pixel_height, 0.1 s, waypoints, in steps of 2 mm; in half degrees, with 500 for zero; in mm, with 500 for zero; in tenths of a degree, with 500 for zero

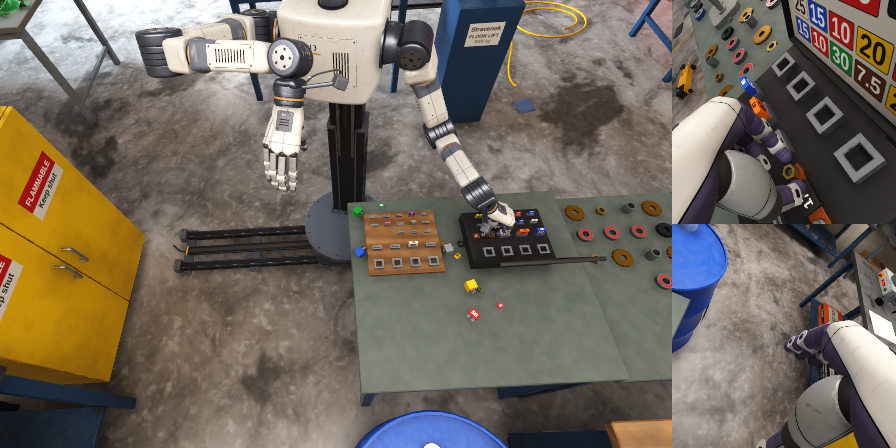R -112 639 524, 0 100 0, -22 0 -98, 96, tips 15 -12 123, 21 106 124, 4 106 125, -13 107 122, -28 104 102. L 469 1060 575, 0 100 0, -100 0 8, 9, tips 16 -29 124, 15 -65 125, 7 -43 74, -10 -40 66, -21 -39 60. Base. Camera 2019, -3 86 50, 100 4 0

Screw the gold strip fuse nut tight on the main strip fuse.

R296166689500500500500 L492232477500505500501t499501500i500500500m500500500r500500500l500500500 B500500500
